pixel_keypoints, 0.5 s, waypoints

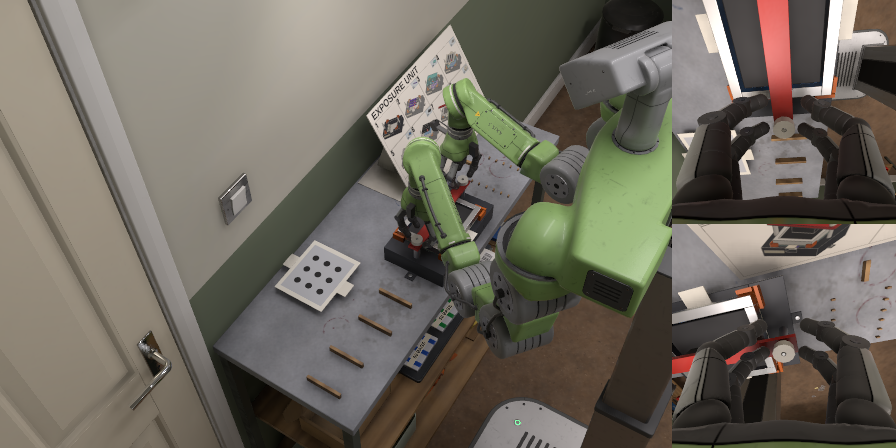R 305 -122 1971, 8 64 76, 71 -57 41, 36, tips 18 -26 147, 18 26 147, -18 25 146, -18 -26 147. L 202 22 1857, 8 65 76, 76 45 -46, 36, tips 19 26 147, 18 -26 147, -18 -25 146, -18 25 146. Base. Camera 1562, -7 -64 -76

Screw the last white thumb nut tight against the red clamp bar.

R620376499612439497625416502t500500500i500500500m500500500r500500500 L583462501594519501571506500t500500500i500500500m500500500r500500500 B500500500
